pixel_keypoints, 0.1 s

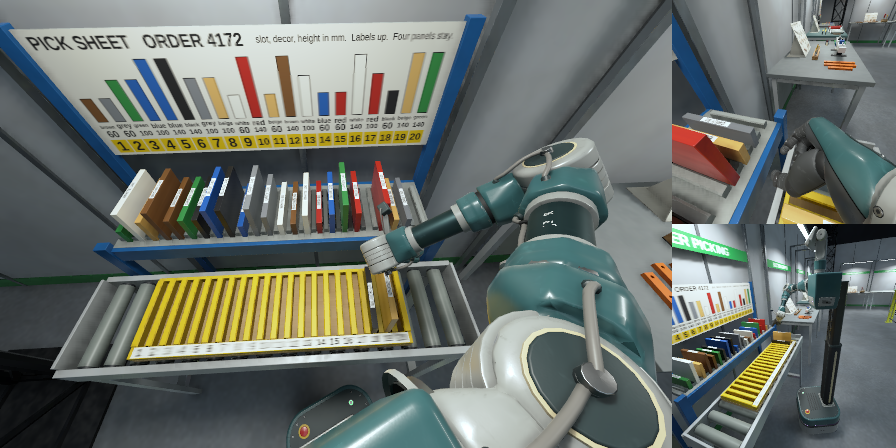R 193 47 730, -4 -1 100, 100 -4 4, 15, tips 15 26 124, 15 68 125, 6 44 74, -10 40 66, -21 39 60. Base. Head -26 52. Camera 1577, 0 -61 -79

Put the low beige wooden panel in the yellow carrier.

R576519538558508531567507530t500500500i500500500m500499500r500500500l500500499 B500500500 E501499
